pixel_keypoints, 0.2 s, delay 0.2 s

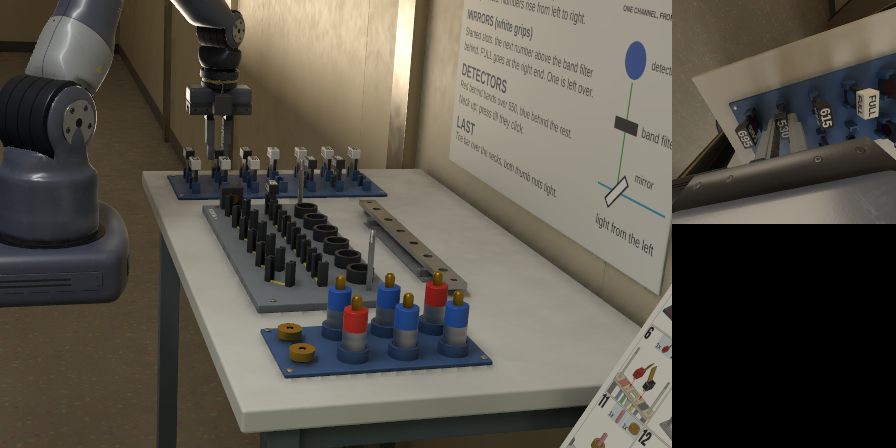R -215 -130 1907, -6 95 29, 96 -3 28, 15. Base. Camera 505, 6 -95 -29

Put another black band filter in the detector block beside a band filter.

R384259493377357494388357492 B500500500
